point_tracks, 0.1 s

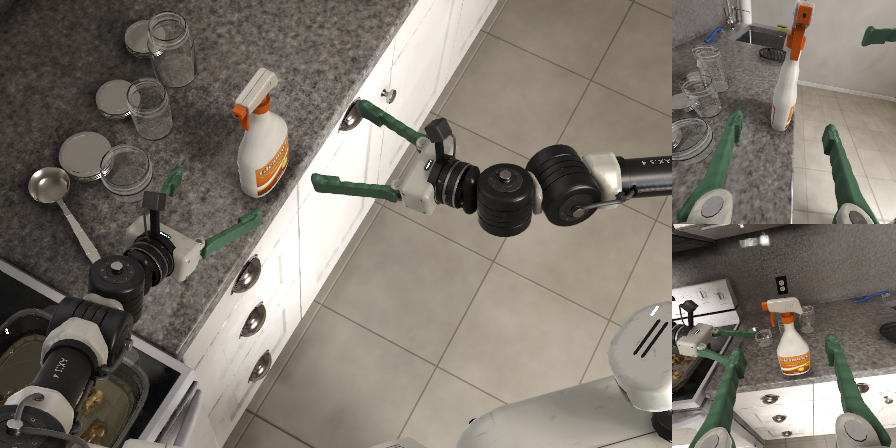R 11 -111 1404, -85 -32 42, 49 -78 39, 124. L -182 -38 1475, 43 -51 75, 87 44 -20, 124. Camera 1452, 2 -44 -90
0: (417.4, 170.2, 1.354)
1: (318.0, 183.7, 1.377)
2: (367.1, 107.9, 1.432)
10: (169.3, 239.7, 1.386)
11: (254.8, 218.8, 1.461)
12: (173.0, 176.6, 1.489)

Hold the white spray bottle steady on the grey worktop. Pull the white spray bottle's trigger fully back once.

done
